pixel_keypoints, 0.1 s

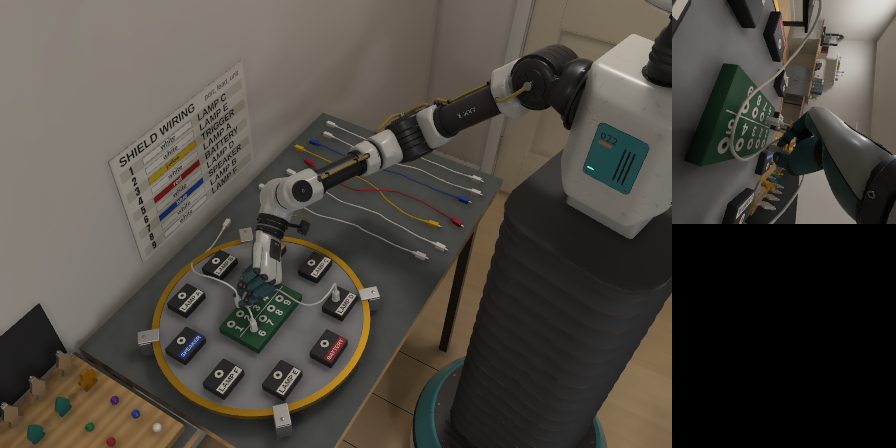R -191 149 1287, -70 70 16, 48 63 -62, 1, tips 16 35 125, 17 56 126, 7 45 63, -10 43 56, -22 42 51. Base. Camera 1142, 0 -69 -72

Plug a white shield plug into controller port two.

R446549501404606500407613503t501514496i502486495m500500500r500500500l500500500 B500500500
